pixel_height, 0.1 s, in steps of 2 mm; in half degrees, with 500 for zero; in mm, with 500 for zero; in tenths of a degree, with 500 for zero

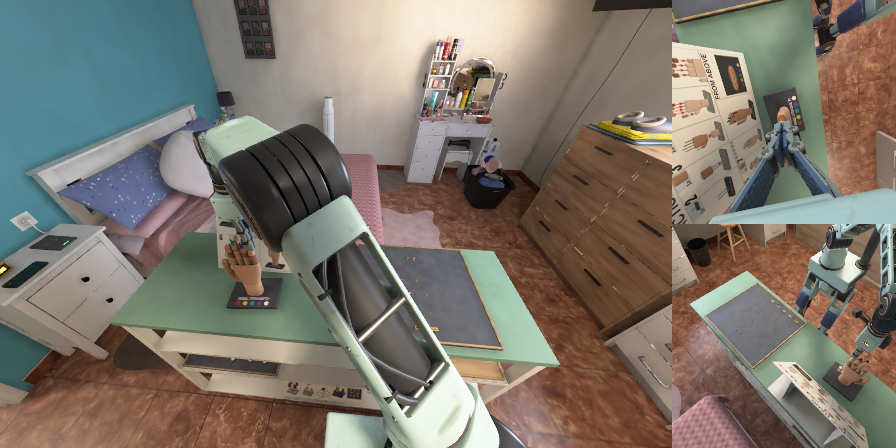R -246 462 460, 0 100 -1, -1 -1 -100, 1. Base. Camera 1543, 0 65 76, 100 0 0

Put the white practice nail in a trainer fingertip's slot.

R248243541500500500510 B500500500
